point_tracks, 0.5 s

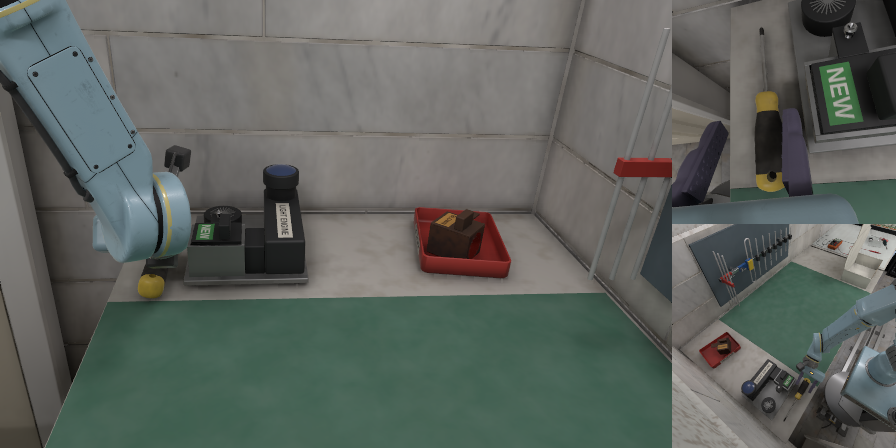R -220 20 747, -15 14 98, 99 -2 15, 50. Base. Camera 433, 5 -89 -45
0: (155.2, 225.5, 0.629)
1: (142.8, 238.7, 0.741)
2: (196.8, 237.3, 0.752)
base: (0.000, 0.000, 0.000)

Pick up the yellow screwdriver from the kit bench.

0: (153.3, 264.7, 0.650)
1: (141.5, 271.7, 0.762)
2: (194.0, 269.8, 0.773)
